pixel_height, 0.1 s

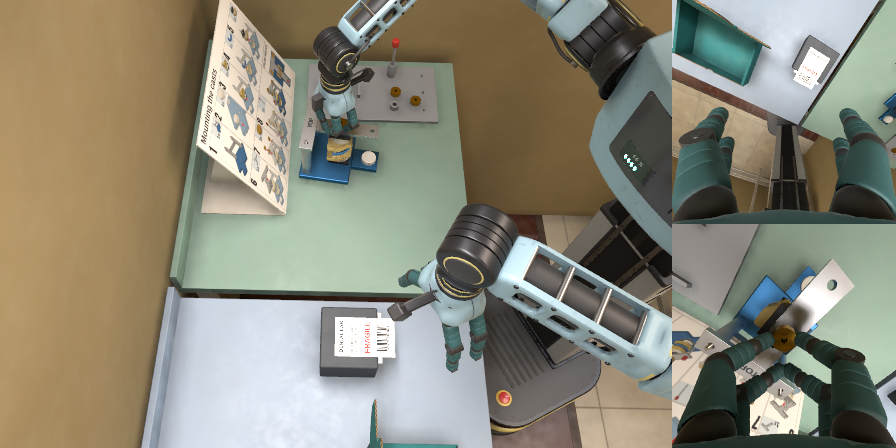R 17 996 773, 0 100 1, 56 0 -83, 18, tips 18 -17 130, 19 18 131, -19 5 126, -19 -5 127. L 158 754 260, 0 100 0, -43 0 90, 112, tips 19 66 131, 19 -66 131, -19 -66 131, -19 66 131. Camera 1139, 2 88 47, 100 -2 0

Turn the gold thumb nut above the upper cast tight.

R332121141500568500485t500522490i500466481m500480488r500520487 L438314386500500500500
